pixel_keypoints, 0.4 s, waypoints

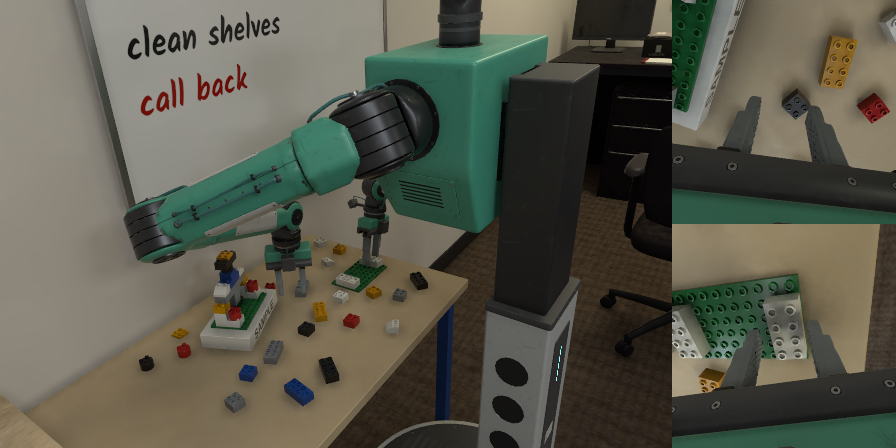R 107 93 1593, -7 97 25, 57 -17 81, 44. L -110 163 1313, 6 90 44, 99 -10 5, 44. Base. Camera 817, -6 -90 -43

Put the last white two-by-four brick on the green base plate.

R533486485528546498539535495 L451533500 B500500500
